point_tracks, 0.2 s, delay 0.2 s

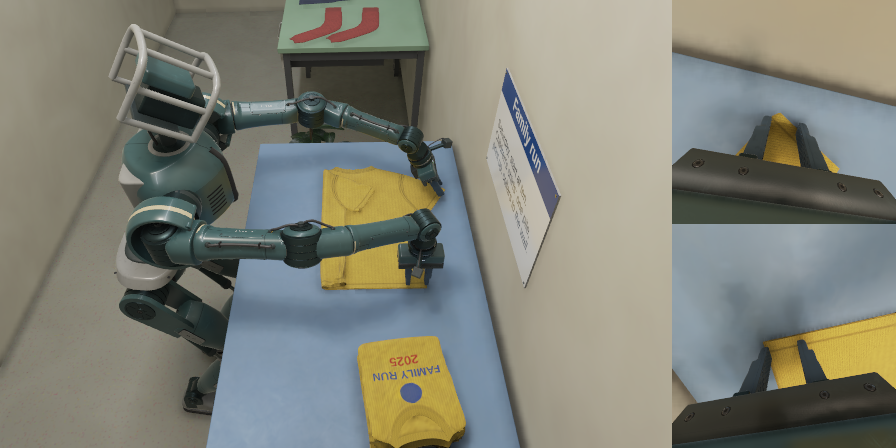R 213 146 1387, 3 69 72, -100 1 2, 37. L 317 -113 1626, 51 60 62, -1 72 -69, 36. Base. Camera 1906, -3 -69 -72
0: (420.4, 248.6, 1.300)
1: (427.2, 278.6, 1.386)
2: (405.3, 278.8, 1.387)
10: (422.2, 160.0, 1.551)
11: (439.1, 192.5, 1.606)
12: (436.9, 180.3, 1.645)
base: (0.000, 0.000, 0.000)

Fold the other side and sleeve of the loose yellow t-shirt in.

0: (420.1, 250.4, 1.305)
1: (426.9, 280.1, 1.390)
2: (405.1, 280.4, 1.392)
10: (423.0, 161.2, 1.556)
11: (439.9, 193.5, 1.611)
12: (437.6, 181.3, 1.649)
